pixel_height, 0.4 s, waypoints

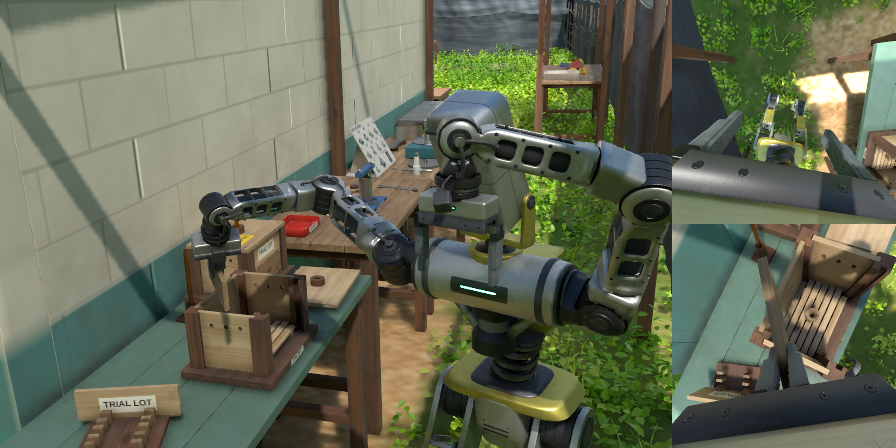R -324 611 1578, -15 90 42, 95 0 32, 12. L 170 396 987, 0 100 0, -79 0 61, 110. Base. Camera 906, -1 30 95, 100 5 0

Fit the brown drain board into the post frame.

R262265281500554500488 L456269510 B500500500
